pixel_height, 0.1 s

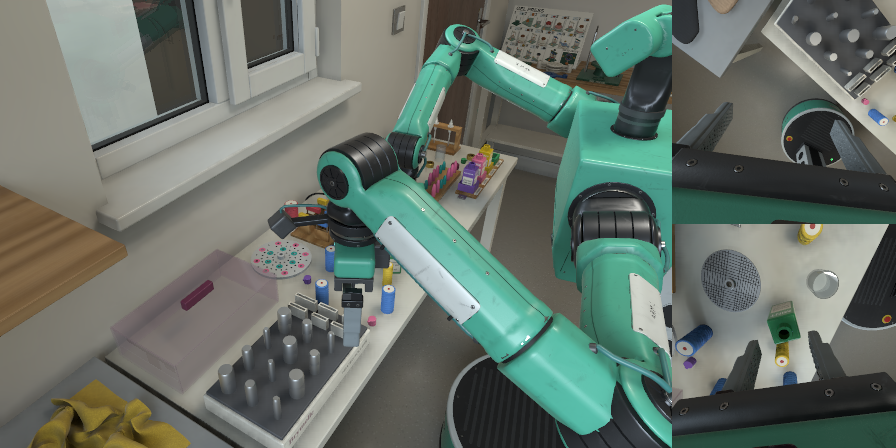R 141 661 943, 0 100 2, 100 1 -9, 53. L 21 468 489, -2 100 0, 3 0 100, 110. Base. Camera 783, 0 56 83, 100 0 0

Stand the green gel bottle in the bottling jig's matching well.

R395231117500498500500 L351304314 B500500500
